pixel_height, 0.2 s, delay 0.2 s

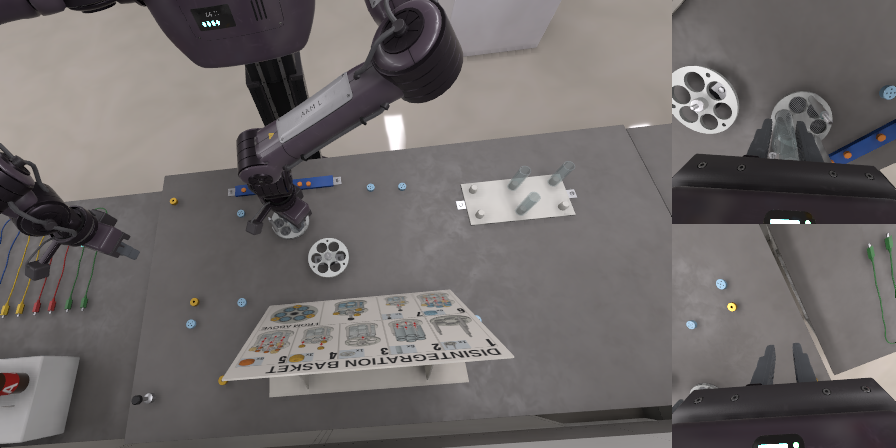R -500 634 225, 0 100 0, -95 0 31, 23. L -168 738 327, 0 100 0, -80 0 60, 31. Base. Camera 790, -8 92 39, 100 9 0

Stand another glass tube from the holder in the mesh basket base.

R125250156 L289211104500500500500 B500500500
